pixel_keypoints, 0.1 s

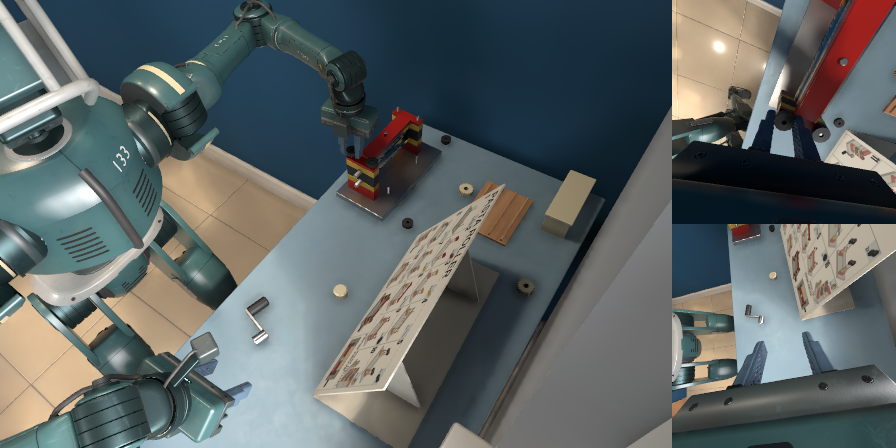R -150 211 697, 33 8 94, 84 43 -33, 50. L 35 -164 1135, 7 60 80, 88 34 -33, 25. Base. Camera 950, -7 -60 -80

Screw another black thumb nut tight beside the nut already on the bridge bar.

R333761500 L512325500519394498511382501 B500500500
